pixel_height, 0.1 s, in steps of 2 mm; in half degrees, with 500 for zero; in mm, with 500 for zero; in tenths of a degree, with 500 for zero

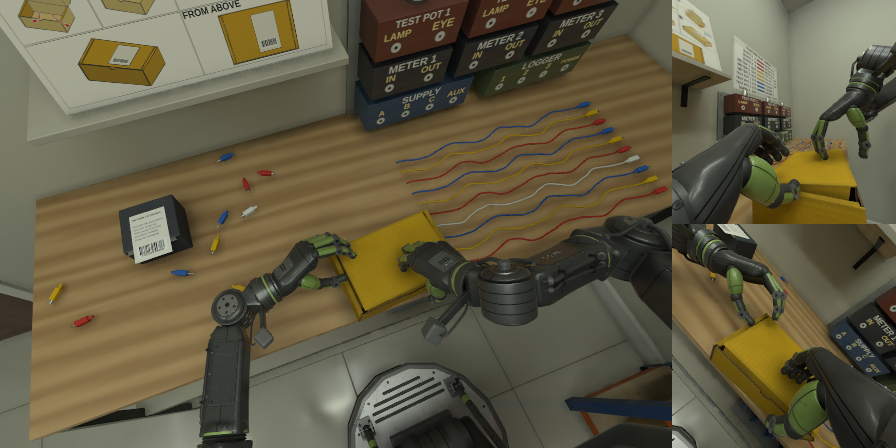R 151 640 180, 3 100 -3, -56 4 83, 62, tips 15 10 124, 21 86 125, 4 87 125, -12 85 122, -28 87 109. L 8 641 213, 87 48 15, -27 68 -68, 36, tips 17 -22 124, 21 -74 125, 4 -74 125, -13 -75 122, -28 -77 109. Base. Camera 1539, -1 90 43, 100 1 0

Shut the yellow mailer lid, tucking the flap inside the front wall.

R418282446491500494497t499501500i500498500m501497499r500501500l500499500 L337267446500500501526t478526496i500500500m500500500r500500500l500500500 B500500500
